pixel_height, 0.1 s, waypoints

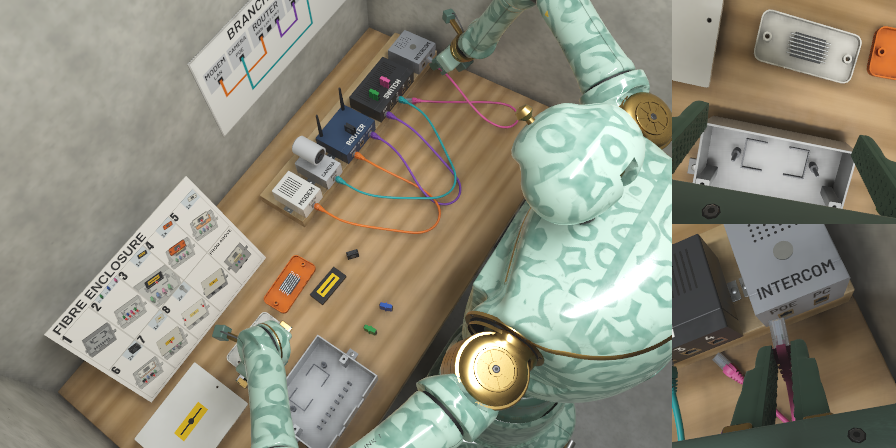R 129 1204 1052, -41 81 41, 71 0 71, 12. L -275 1145 278, -22 96 15, 58 0 81, 110. Base. Camera 1303, -10 89 44, 99 11 0

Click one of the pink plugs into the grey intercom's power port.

R436062100500500499488 L264357157500500500500 B500500500
